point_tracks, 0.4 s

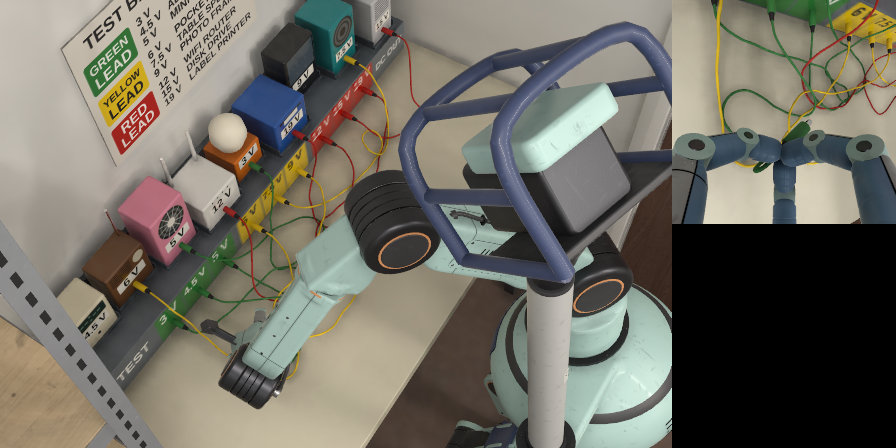R -127 196 1569, -1 -10 99, 86 -51 -4, 1, tips 0 -11 132, 5 3 130, -8 5 132. Base. Camera 1541, -7 -53 -84
0: (256.8, 353.1, 1.450)
1: (256.6, 339.0, 1.570)
2: (267.2, 332.8, 1.569)
3: (0.000, -0.011, 0.132)
4: (0.005, 0.003, 0.130)
5: (-0.008, 0.005, 0.132)
base: (0.000, 0.000, 0.000)

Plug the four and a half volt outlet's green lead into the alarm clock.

0: (236.0, 359.0, 1.441)
1: (224.3, 347.9, 1.557)
2: (232.8, 339.5, 1.559)
3: (0.000, -0.006, 0.129)
4: (0.000, 0.001, 0.127)
5: (-0.002, 0.001, 0.128)
